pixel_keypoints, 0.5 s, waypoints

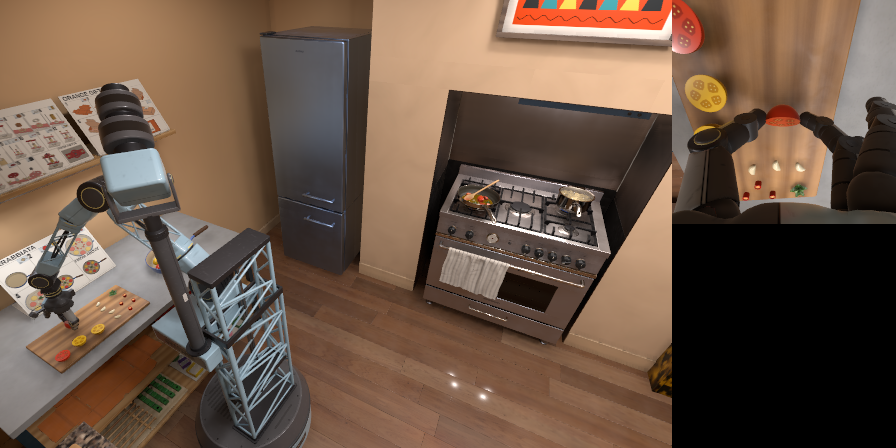R -1179 434 1513, -8 83 56, -87 -33 37, 44, tips 0 -36 176, 30 110 168, 0 31 178, -30 110 168. Base. Camera 1288, 0 -82 -57

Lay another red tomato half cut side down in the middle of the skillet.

R241598555242638522233634512t500504499i500500500m500494498r500500500 B500500500
